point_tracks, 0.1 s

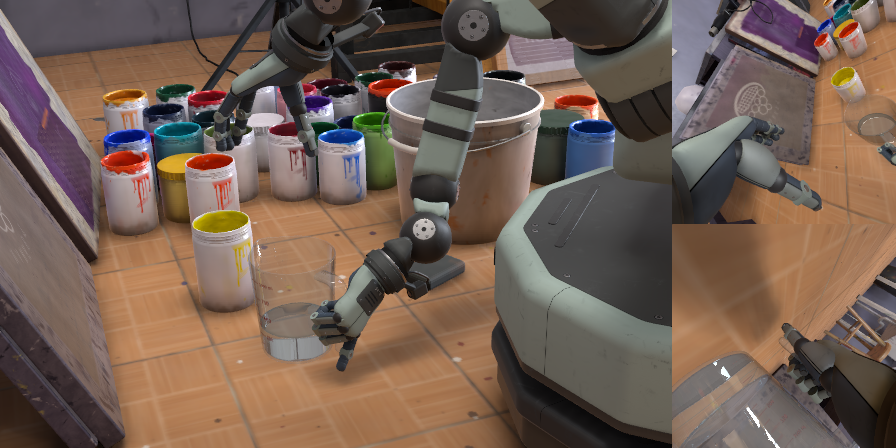R -38 142 1271, -86 29 42, -14 65 -74, 0, tips 56 80 66, 19 38 54, 4 37 50, -11 35 45. L -72 -90 1045, 4 91 41, 90 15 -42, 81, tips 13 10 103, 18 -89 104, 3 -89 105, -11 -90 102. Camera 710, -4 -91 -41
0: (385.3, 305.3, 1.221)
1: (308.2, 322.8, 1.278)
2: (305.8, 333.7, 1.263)
3: (0.056, 0.080, 0.066)
4: (0.019, 0.038, 0.054)
5: (0.004, 0.037, 0.050)
6: (-0.011, 0.035, 0.045)
10: (262.1, 35.1, 0.995)
11: (310.3, 147.2, 1.024)
12: (231.8, 137.3, 1.066)
13: (0.013, 0.010, 0.103)
14: (0.018, -0.089, 0.104)
15: (0.003, -0.089, 0.105)
16: (-0.011, -0.090, 0.102)

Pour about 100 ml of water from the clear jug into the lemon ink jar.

0: (386.0, 306.1, 1.221)
1: (308.8, 323.1, 1.278)
2: (306.5, 334.1, 1.264)
3: (0.054, 0.080, 0.067)
4: (0.019, 0.039, 0.052)
5: (0.005, 0.039, 0.048)
6: (-0.011, 0.038, 0.042)
10: (262.4, 34.8, 0.996)
11: (310.4, 147.0, 1.024)
12: (231.9, 137.0, 1.066)
